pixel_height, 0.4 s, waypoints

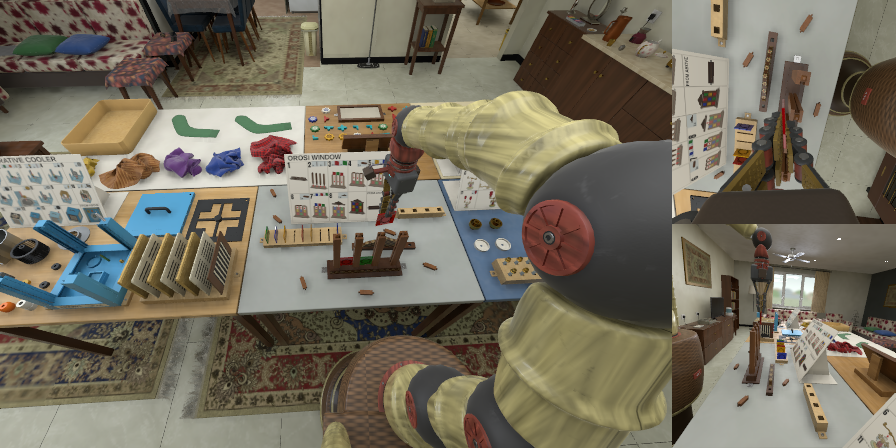R 154 584 466, -1 100 1, 24 2 -97, 3. Base. Camera 915, 0 81 58, 100 0 0

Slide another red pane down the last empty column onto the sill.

R398217327499522499497 B501501500
